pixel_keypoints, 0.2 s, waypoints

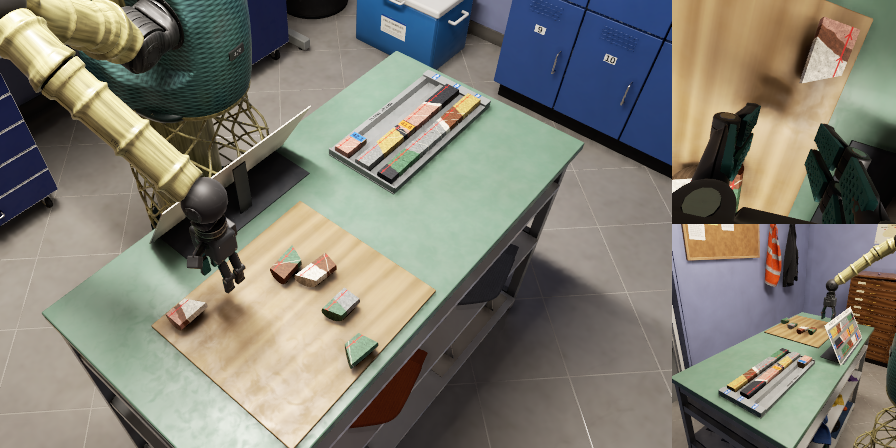R -243 103 1353, 1 63 77, -77 -49 41, 60. Base. Camera 1210, 0 -64 -77

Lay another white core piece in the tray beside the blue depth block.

R353537487376605487350575487 B500500500
